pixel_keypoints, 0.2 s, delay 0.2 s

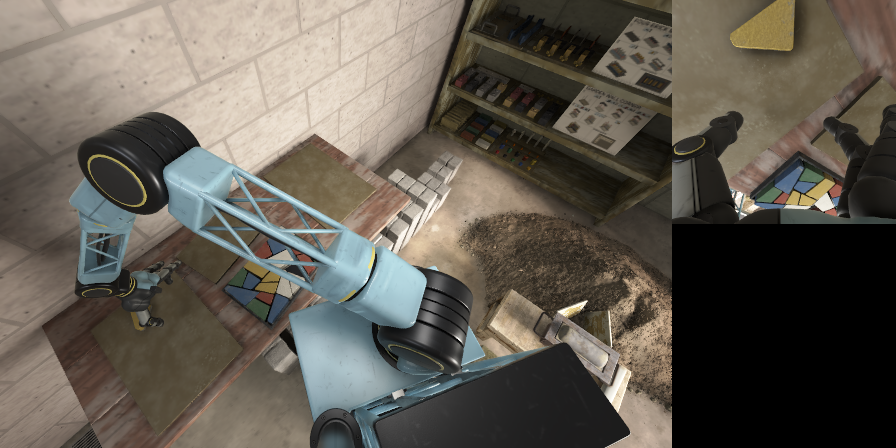R -574 254 919, 1 45 89, -5 -89 45, 112, tips 0 -69 176, 30 124 157, 0 66 178, -30 124 157. Base. Camera 1024, 0 -52 -85

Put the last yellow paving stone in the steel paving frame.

R273615497296662489301598499t500500500i500500501m500500500r500500500 B500500500
